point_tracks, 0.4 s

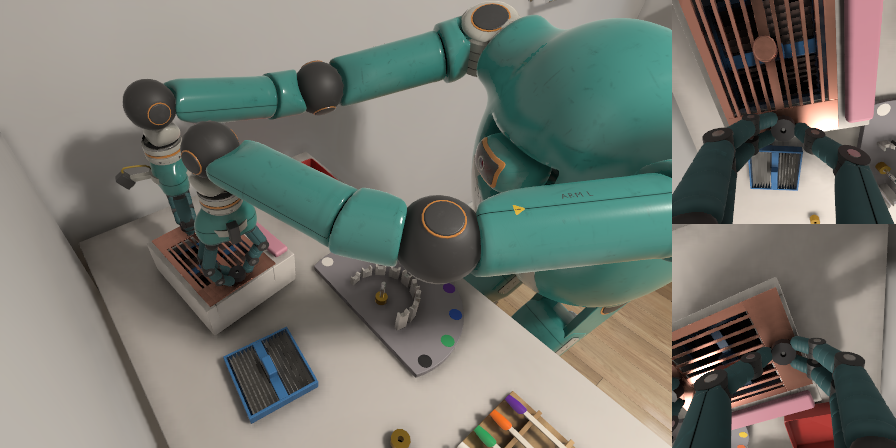R -276 -5 765, -2 72 69, -43 -63 64, 18, tips 0 -20 145, 12 15 147, -12 14 146. L -164 75 683, -3 72 69, 86 -33 38, 18, tips 0 19 145, 12 -15 146, -12 -17 147. Base. Camera 629, 2 -72 -69
0: (169.3, 167.6, 0.682)
1: (188.0, 226.8, 0.753)
2: (183.9, 213.9, 0.777)
3: (0.000, -0.020, 0.145)
4: (0.012, 0.015, 0.147)
5: (-0.012, 0.014, 0.146)
10: (224.3, 215.3, 0.600)
11: (246.6, 264.2, 0.691)
12: (224.7, 272.8, 0.676)
13: (0.000, 0.019, 0.145)
14: (0.012, -0.015, 0.146)
15: (-0.012, -0.017, 0.147)
base: (0.000, 0.000, 0.000)

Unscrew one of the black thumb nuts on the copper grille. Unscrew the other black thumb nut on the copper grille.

0: (170.2, 167.4, 0.682)
1: (192.2, 221.2, 0.764)
2: (180.8, 219.0, 0.767)
3: (0.000, -0.007, 0.140)
4: (0.012, 0.002, 0.142)
5: (-0.012, 0.003, 0.142)
10: (223.5, 214.2, 0.600)
11: (237.5, 262.3, 0.692)
12: (233.0, 272.9, 0.675)
13: (0.000, 0.005, 0.140)
14: (0.012, -0.006, 0.143)
15: (-0.012, -0.005, 0.143)
